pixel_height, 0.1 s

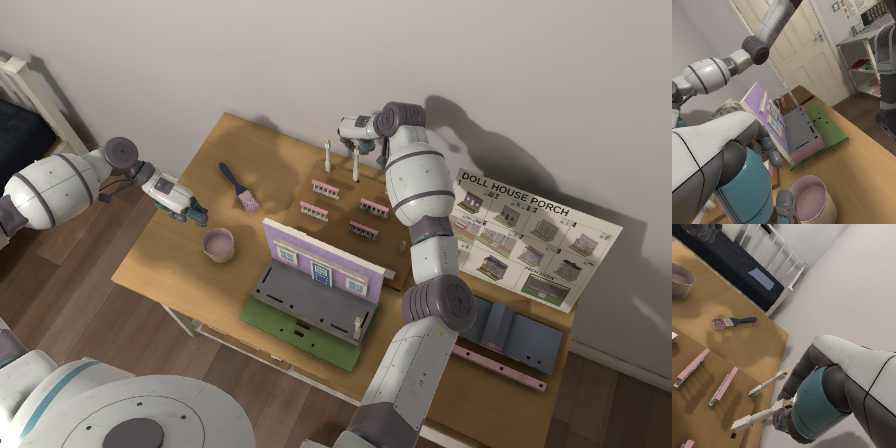R 57 1219 847, 7 98 16, -87 -2 49, 0, tips 21 44 153, 24 72 155, 9 56 78. L -381 1266 644, 24 97 -10, -90 26 36, 19, tips 24 -30 133, 26 -86 135, 9 -54 93. Base. Camera 1441, 0 89 45, 100 0 0

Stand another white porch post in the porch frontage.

R352149260496501503500t502519494i503483494m500499501 L192221174500500500501t500500500i500500500m500500500 B500500500
